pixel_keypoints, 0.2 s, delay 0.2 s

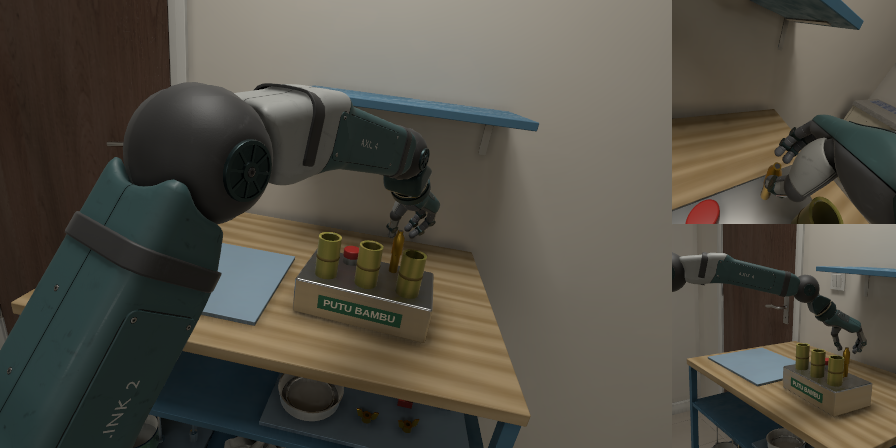R 132 13 777, -28 68 68, 88 -11 47, 29, tips 16 25 124, 24 69 125, 6 69 125. Camera 458, 12 -92 -37

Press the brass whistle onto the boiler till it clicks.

R591442500557511503573507497t499504500i500495500m500495500
